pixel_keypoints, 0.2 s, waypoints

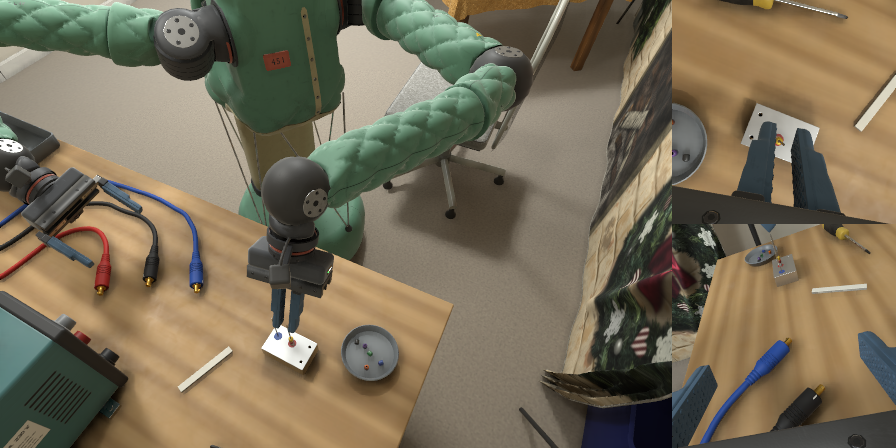R -387 15 732, 83 55 6, -46 75 -46, 110. L -74 144 635, -11 89 44, -95 -23 23, 14. Camera 704, -4 -61 -79

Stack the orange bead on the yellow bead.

R215454500302471500248557500 L480543488462645482484654483
